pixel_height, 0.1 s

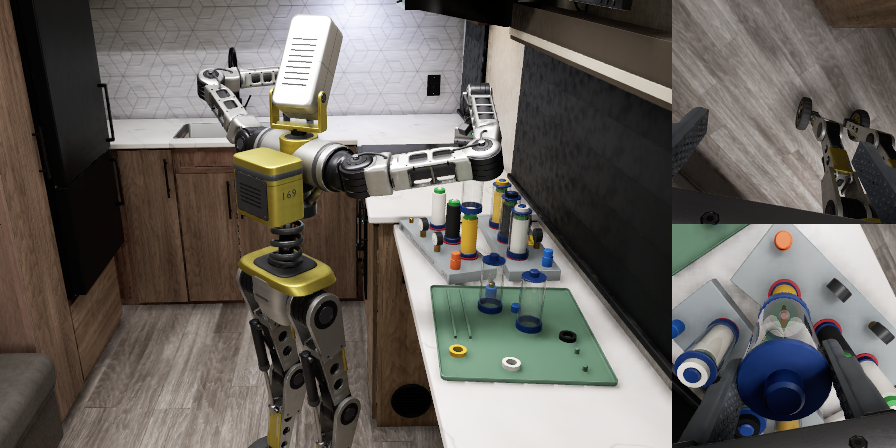R 377 555 1742, 0 100 0, -93 0 36, 58. L -136 566 2191, 0 100 0, 68 0 -74, 110. Base. Camera 862, -1 38 93, 100 1 0

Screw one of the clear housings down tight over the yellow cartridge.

R473174288500500500492 L298134295
